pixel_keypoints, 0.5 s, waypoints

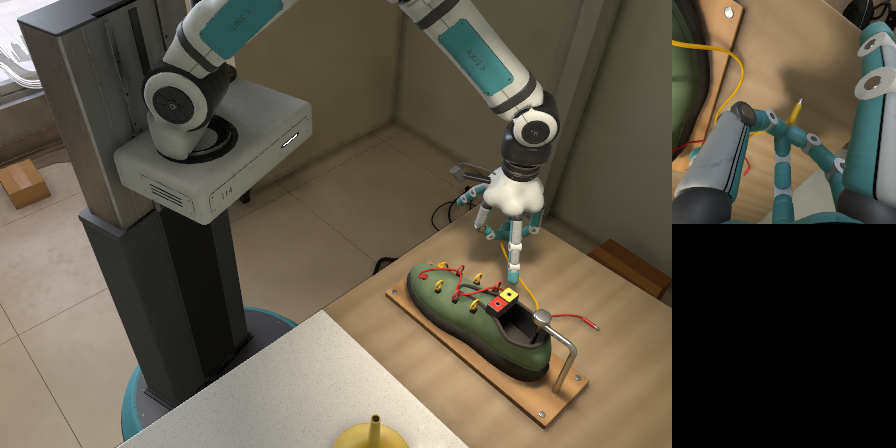R 302 22 1067, 0 73 69, 96 -19 20, 0, tips 0 -8 135, 102 -33 138, 6 5 136, -5 4 136, -102 -33 138. Base. Camera 825, 0 -73 -69

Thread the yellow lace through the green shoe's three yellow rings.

R656370459637452466651455459t500506496i500500500m495497496r505497497l496499496 B500500500
